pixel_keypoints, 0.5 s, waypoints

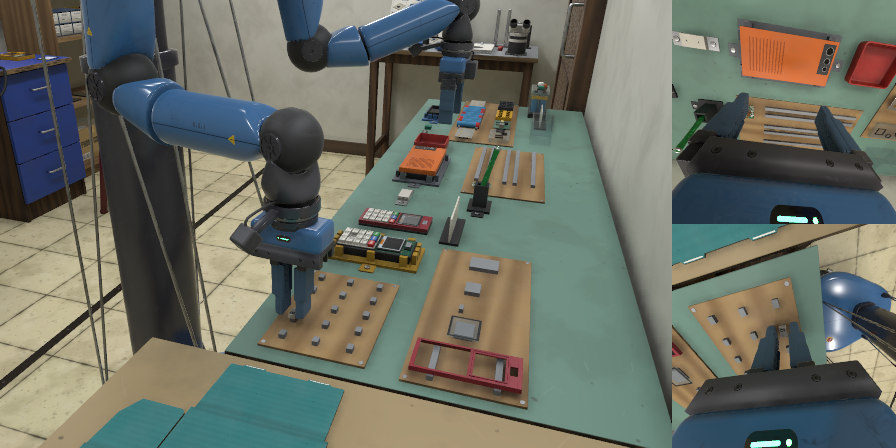R -56 106 753, -2 91 42, -93 -18 33, 18. L 252 -245 1257, -2 91 42, 36 -39 85, 94. Base. Camera 440, 2 -91 -42

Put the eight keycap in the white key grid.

R456497500467622502448615498 L618250500 B500500500
